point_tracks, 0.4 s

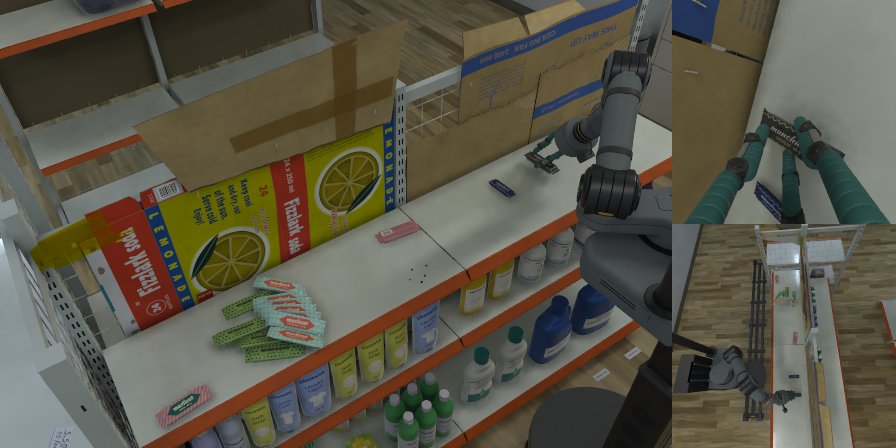R 623 -201 1849, -25 24 94, 97 9 24, 38. Base. Camera 1227, -7 -72 -69
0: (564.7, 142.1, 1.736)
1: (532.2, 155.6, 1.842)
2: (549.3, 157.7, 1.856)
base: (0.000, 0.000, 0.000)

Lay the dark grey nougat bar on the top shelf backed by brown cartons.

0: (562.4, 149.3, 1.757)
1: (530.7, 162.0, 1.863)
2: (547.2, 164.0, 1.876)
